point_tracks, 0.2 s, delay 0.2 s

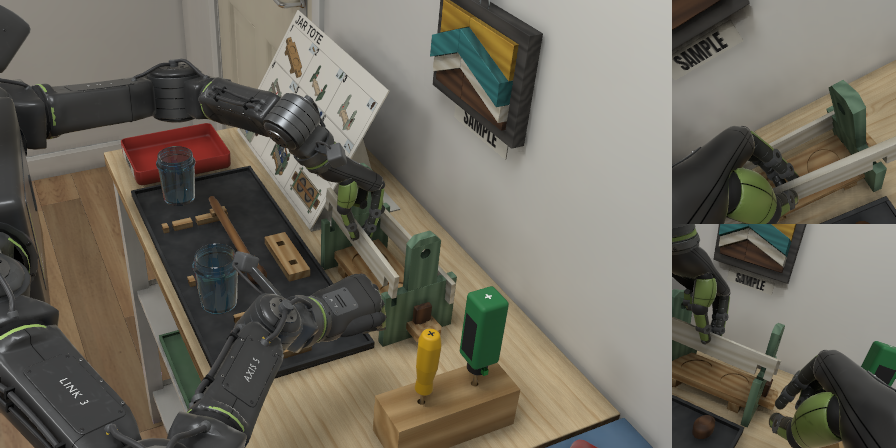R 28 127 1186, 16 37 91, 83 -55 8, 0, tips 15 37 124, 16 57 125, 6 43 74, -10 40 66, -21 39 60. L 40 11 1326, 3 91 41, -88 22 -43, 3, tips 14 -37 124, 24 -53 126, 6 -55 125, -10 -42 56, -22 -42 51. Base. Camera 916, 2 -82 -57
0: (342.3, 287.1, 1.076)
1: (349.2, 316.7, 1.185)
2: (360.8, 308.8, 1.187)
3: (0.015, 0.037, 0.124)
4: (0.016, 0.057, 0.125)
5: (0.006, 0.043, 0.074)
6: (-0.010, 0.040, 0.066)
7: (-0.021, 0.039, 0.060)
10: (358.9, 158.6, 1.277)
11: (354.0, 231.5, 1.322)
12: (366.3, 228.4, 1.331)
13: (0.014, -0.037, 0.124)
14: (0.024, -0.053, 0.126)
15: (0.006, -0.055, 0.125)
16: (-0.010, -0.042, 0.056)
17: (-0.022, -0.042, 0.051)
base: (0.000, 0.000, 0.000)

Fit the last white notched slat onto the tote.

0: (342.1, 286.8, 1.076)
1: (349.1, 316.6, 1.185)
2: (360.7, 308.6, 1.187)
3: (0.015, 0.036, 0.125)
6: (-0.010, 0.040, 0.067)
10: (354.4, 161.2, 1.279)
11: (355.1, 233.5, 1.325)
12: (365.7, 229.9, 1.333)
13: (0.017, -0.057, 0.116)
14: (0.021, -0.041, 0.121)
15: (0.005, -0.046, 0.120)
16: (-0.011, -0.042, 0.056)
17: (-0.021, -0.041, 0.051)
